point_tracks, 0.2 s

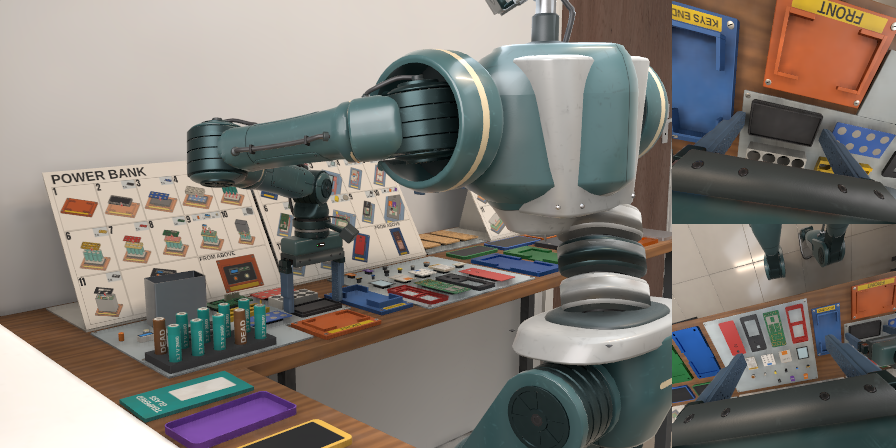R 200 -74 1456, 2 98 17, -76 13 -64, 110. L -41 139 1413, 2 98 18, -76 13 -63, 103. Base. Camera 402, -2 -98 -17
0: (441.0, 120.2, 1.435)
1: (463.1, 180.9, 1.497)
2: (416.9, 187.4, 1.414)
10: (311.2, 234.6, 1.392)
11: (285.9, 305.2, 1.374)
12: (338.2, 292.4, 1.452)
base: (0.000, 0.000, 0.000)

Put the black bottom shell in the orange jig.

0: (440.9, 120.2, 1.435)
1: (463.0, 180.9, 1.497)
2: (416.8, 187.4, 1.414)
10: (311.2, 234.5, 1.392)
11: (287.4, 304.8, 1.376)
12: (336.7, 292.8, 1.450)
